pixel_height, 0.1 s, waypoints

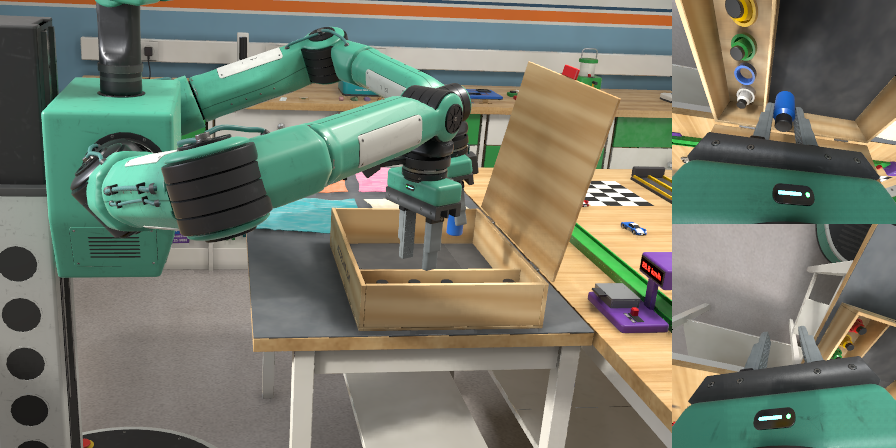R 139 423 1100, 1 100 1, -56 0 83, 42. L 248 468 1435, 21 98 4, -14 -1 99, 29. Base. Camera 628, 2 33 94, 100 -5 0

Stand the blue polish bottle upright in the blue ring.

R417254206500501500500 L480235149499496500498 B500500500
